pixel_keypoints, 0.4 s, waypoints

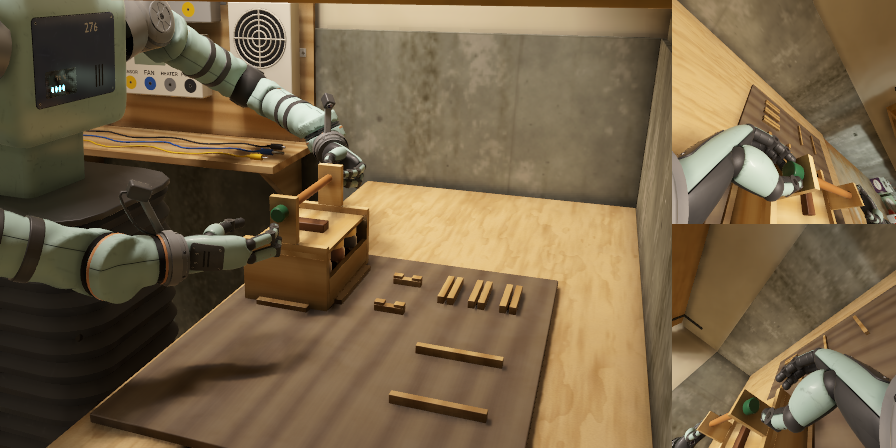R -105 6 929, 35 -32 88, 92 27 -27, 34, tips 12 16 104, 20 63 105, 5 62 105. L -1 -85 1192, -35 31 -88, -85 -50 16, 15, tips 13 -25 105, 20 -52 106, 6 -53 105. Base. Camera 1272, 0 -94 -33

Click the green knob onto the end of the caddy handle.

R363537470389479475435500472t500495500i500505500m500506500 L521399500489414500509431500t500503500i500497500m500498500 B500500500
